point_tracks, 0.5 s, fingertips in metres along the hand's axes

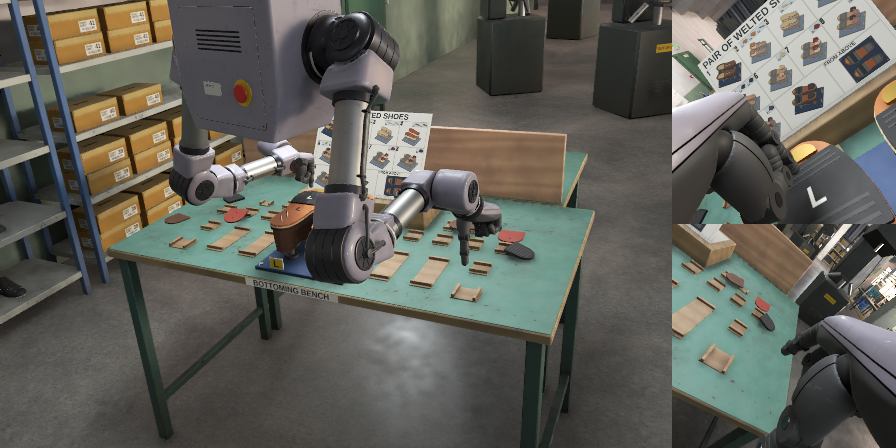R 303 46 1386, 17 85 49, 51 -51 70, 71, tips 16 -12 123, 26 105 125, 5 44 74, -11 40 66, -27 38 59. L -81 -124 1956, 18 78 59, -41 61 -68, 0, tips 21 -44 80, 20 -45 124, 5 -44 75, -11 -40 66, -27 -38 60. Base. Camera 837, -7 -91 -40
0: (470.3, 196.1, 1.326)
1: (466.5, 255.5, 1.354)
2: (481.5, 233.2, 1.418)
3 thumb: (0.016, -0.012, 0.123)
4 index: (0.026, 0.105, 0.125)
5 middle: (0.005, 0.044, 0.074)
6 ring: (-0.011, 0.040, 0.066)
7 little: (-0.027, 0.038, 0.059)
10: (300.2, 149.4, 1.885)
11: (307.2, 184.5, 1.950)
12: (310.1, 180.8, 1.963)
13 thumb: (0.021, -0.044, 0.080)
14 index: (0.020, -0.045, 0.124)
15 middle: (0.005, -0.044, 0.075)
16 ring: (-0.011, -0.040, 0.066)
17 little: (-0.027, -0.038, 0.060)
base: (0.000, 0.000, 0.000)

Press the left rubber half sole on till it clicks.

0: (470.4, 196.1, 1.327)
1: (466.7, 255.5, 1.354)
2: (481.5, 233.3, 1.418)
7 little: (-0.027, 0.037, 0.059)
10: (298.9, 152.7, 1.873)
11: (306.1, 187.9, 1.938)
12: (309.0, 184.1, 1.951)
13 thumb: (0.022, -0.044, 0.080)
14 index: (0.021, -0.047, 0.124)
15 middle: (0.005, -0.044, 0.074)
